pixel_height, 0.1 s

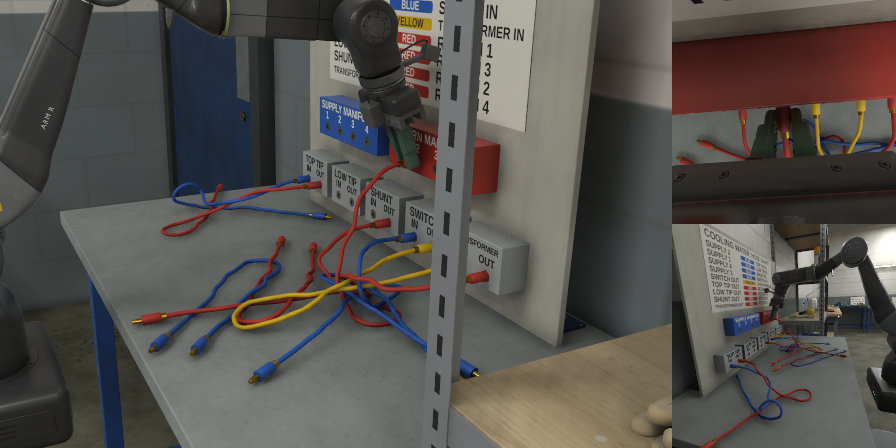R 116 285 1191, 32 93 17, 46 0 -89, 13. Base. Camera 498, 0 31 95, 100 -1 0

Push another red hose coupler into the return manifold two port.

R407159211501500498487 B501500500
